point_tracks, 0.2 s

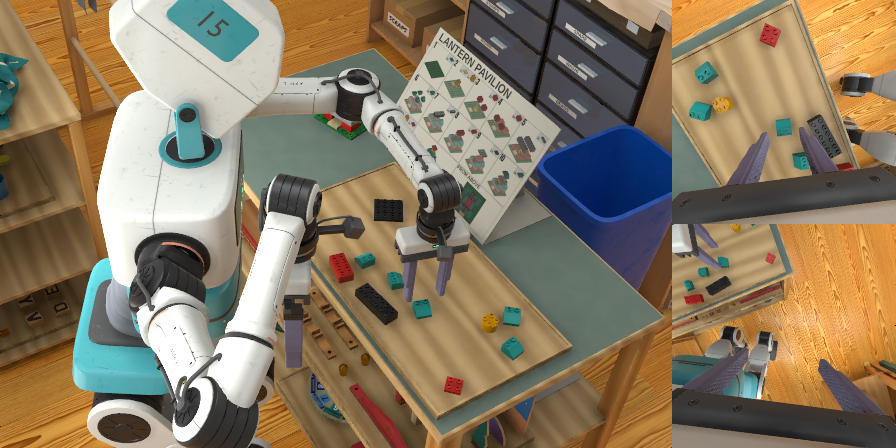R -64 151 1383, -3 71 70, 2 70 -71, 128. L 171 130 1764, -4 71 71, -96 16 -21, 55. Base. Camera 2146, 3 -71 -70
0: (292.9, 269.0, 1.299)
1: (293.6, 285.5, 1.436)
2: (292.7, 361.5, 1.331)
10: (430.0, 247.3, 1.679)
11: (404.8, 293.2, 1.756)
12: (441.4, 286.4, 1.772)
base: (0.000, 0.000, 0.000)

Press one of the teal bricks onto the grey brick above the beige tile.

0: (292.8, 269.1, 1.299)
1: (293.5, 285.5, 1.436)
2: (292.6, 361.6, 1.331)
10: (430.4, 252.6, 1.685)
11: (405.7, 298.3, 1.761)
12: (442.3, 291.6, 1.776)
